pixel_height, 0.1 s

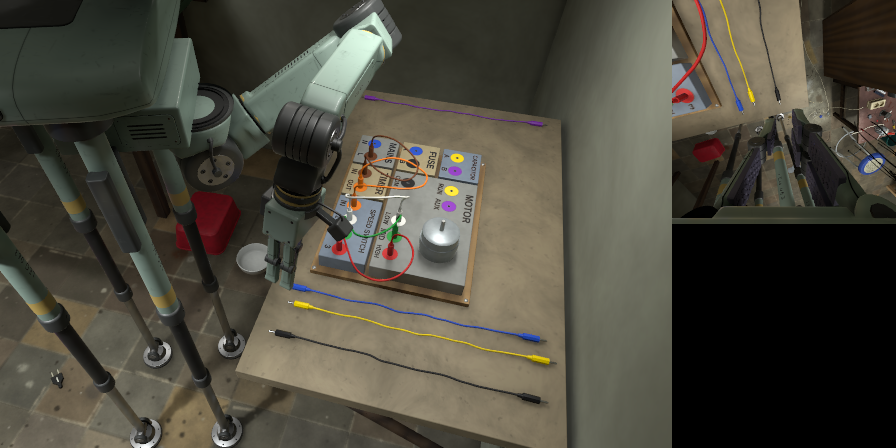R -80 657 477, -17 98 -12, -43 -19 -88, 20. Base. Camera 845, 0 76 65, 100 0 0

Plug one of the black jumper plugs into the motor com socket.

R285296130512489500500 B500500500
